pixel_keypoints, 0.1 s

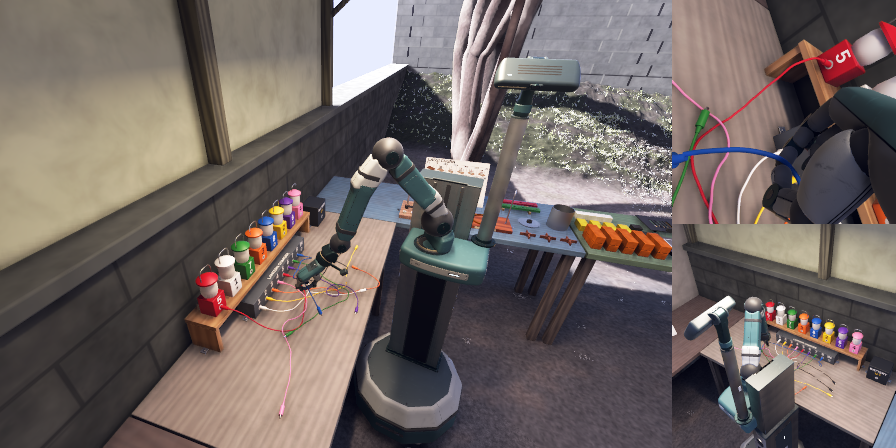R -115 251 1228, -15 77 62, -92 12 -38, 0, tips 17 38 106, 19 52 108, 7 44 65. Base. Camera 1752, 2 -86 -51

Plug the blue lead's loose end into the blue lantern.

R475561486478598474470600474t501503499i501498499m500500500
